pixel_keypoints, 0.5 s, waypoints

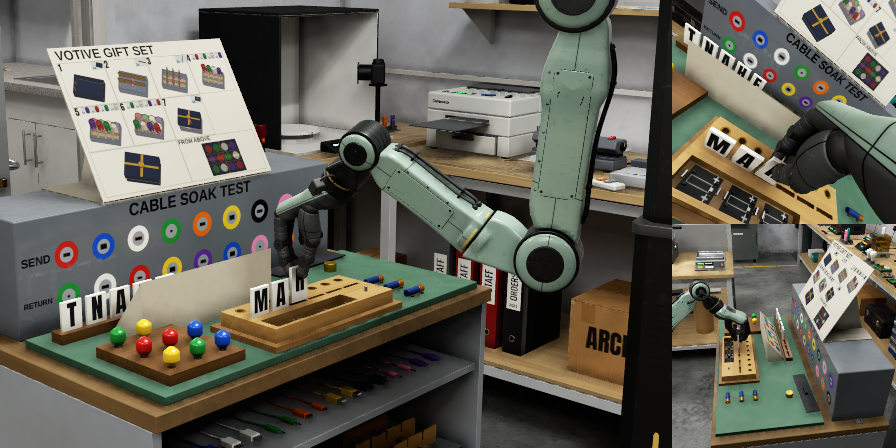R -66 74 1860, -4 97 25, -72 -20 66, 1, tips 19 47 149, 30 66 150, 8 67 149, -13 51 68. Base. Camera 627, 1 -97 -24

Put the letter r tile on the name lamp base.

R464473502465574503458571501t502515495i498491497m499492496r500499500
